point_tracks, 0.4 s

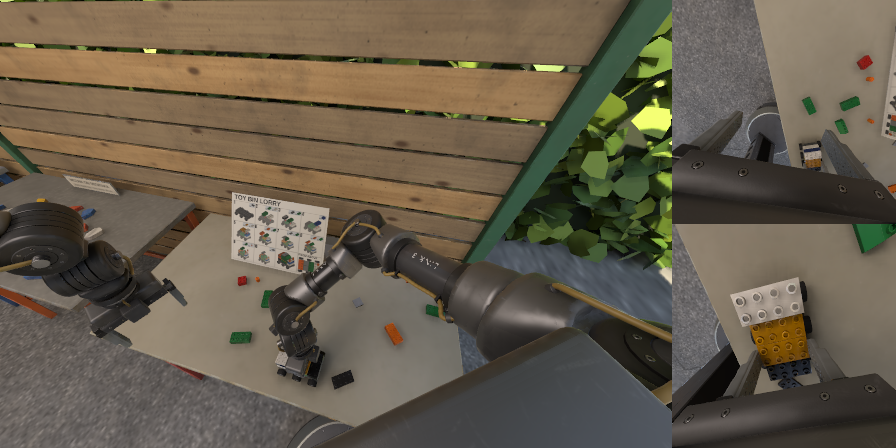R -90 404 664, -1 71 70, 27 -67 69, 63. L -419 223 520, 0 72 69, 63 -54 56, 110. Base. Camera 816, 0 -72 -69
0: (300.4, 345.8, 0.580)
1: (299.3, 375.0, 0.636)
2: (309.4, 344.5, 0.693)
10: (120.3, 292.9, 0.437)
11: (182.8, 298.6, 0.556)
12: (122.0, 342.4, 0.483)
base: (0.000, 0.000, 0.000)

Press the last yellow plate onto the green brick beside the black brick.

0: (301.1, 345.3, 0.581)
1: (298.9, 377.9, 0.631)
2: (310.8, 342.0, 0.698)
10: (120.7, 292.3, 0.438)
11: (183.0, 298.2, 0.557)
12: (122.3, 341.8, 0.484)
